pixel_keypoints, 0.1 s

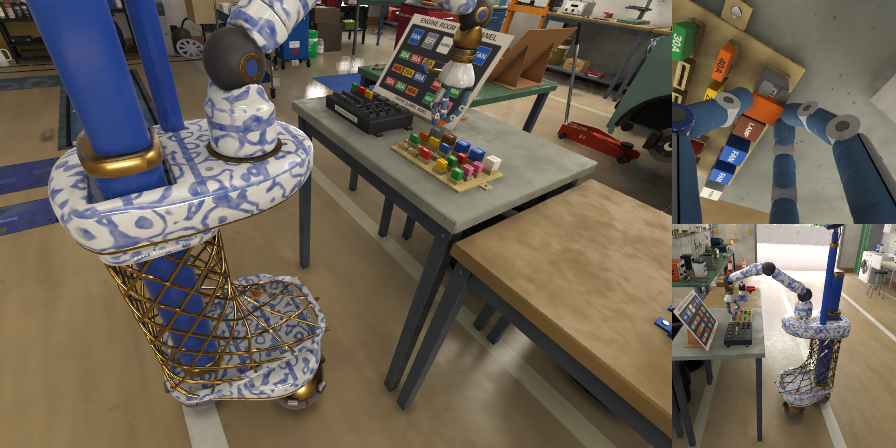R 307 -299 912, -7 77 63, 85 -29 45, 15, tips 0 -36 146, 6 3 146, -4 3 146. Base. Camera 1254, 7 -77 -63

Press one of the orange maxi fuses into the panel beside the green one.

R619279507600347503612344511t500528489i467482469m531482469 B500500500
